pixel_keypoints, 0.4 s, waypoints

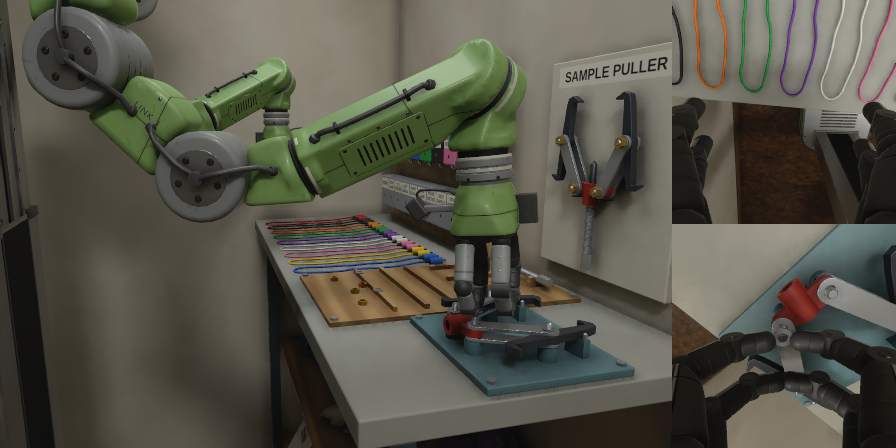R 177 101 578, 10 99 14, 43 -17 89, 10, tips 18 -13 131, 18 13 131, -18 6 130, -18 -6 129. L -136 -80 1205, 1 98 18, 31 17 -94, 126, tips 18 74 147, 18 -74 147, -18 -74 147, -18 74 147. Base. Camera 259, -1 -98 -18

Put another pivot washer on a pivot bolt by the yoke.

R647482503652642510655633495t500504498i500492496m500496497r500504498 L440371500 B500500500
